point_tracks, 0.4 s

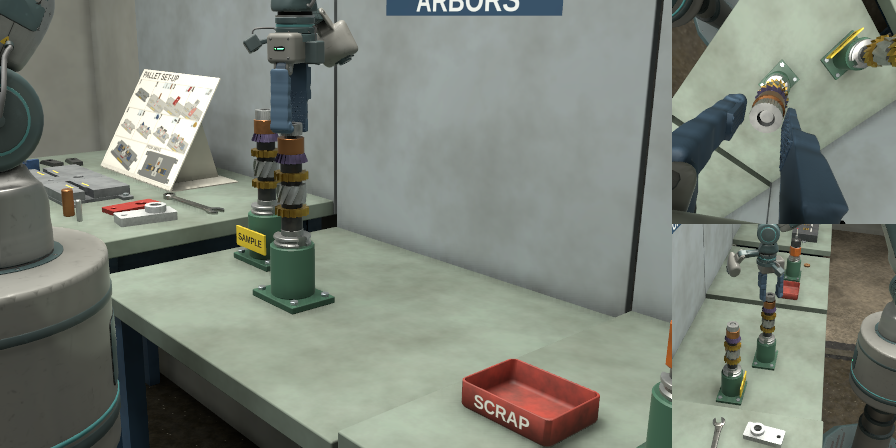R -65 -164 1295, 0 97 25, 37 -24 90, 46. Base. Camera 473, 0 -97 -26
0: (294.5, 49.3, 1.265)
1: (287.2, 126.2, 1.265)
2: (303.9, 121.3, 1.325)
base: (0.000, 0.000, 0.000)

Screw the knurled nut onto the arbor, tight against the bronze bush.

0: (282.5, 48.8, 1.263)
1: (292.8, 125.6, 1.265)
2: (276.3, 121.0, 1.322)
